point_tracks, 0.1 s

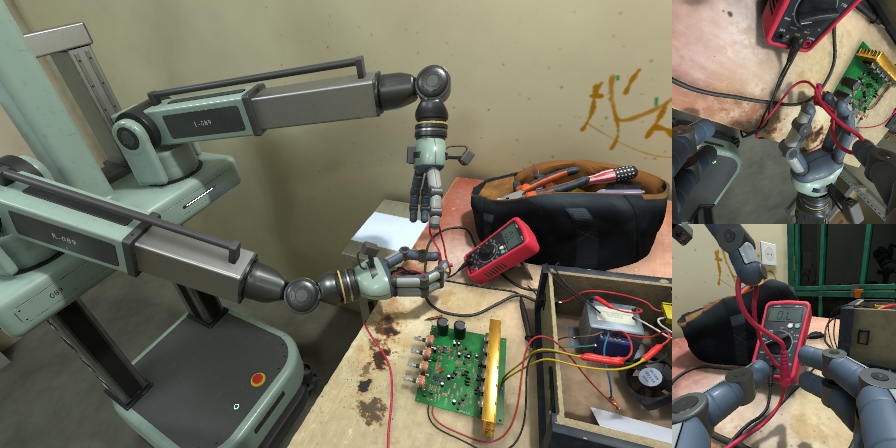R 179 72 678, 97 -22 7, 18 52 -84, 23, tips 0 -20 146, 12 19 147, -12 19 147. L 172 -12 717, -3 100 9, -1 9 -100, 110, tips 0 65 146, 12 -63 147, -12 -63 147. Camera 1288, -17 -81 -56
0: (370.1, 278.6, 0.670)
1: (429.7, 256.1, 0.696)
2: (439.2, 270.5, 0.660)
3: (0.000, -0.020, 0.146)
4: (0.012, 0.019, 0.147)
5: (-0.012, 0.019, 0.147)
10: (428.7, 153.1, 0.707)
11: (433.8, 219.4, 0.652)
12: (417.9, 214.5, 0.782)
13: (0.000, 0.065, 0.146)
14: (0.012, -0.063, 0.147)
15: (-0.012, -0.063, 0.147)

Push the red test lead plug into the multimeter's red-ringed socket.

0: (370.4, 278.4, 0.670)
1: (430.7, 257.0, 0.693)
2: (438.7, 269.1, 0.663)
3: (0.000, -0.014, 0.146)
4: (0.012, 0.013, 0.147)
5: (-0.012, 0.013, 0.147)
10: (428.7, 153.0, 0.707)
11: (433.8, 219.4, 0.652)
12: (417.9, 214.4, 0.782)
13: (0.000, 0.065, 0.145)
15: (-0.012, -0.063, 0.146)
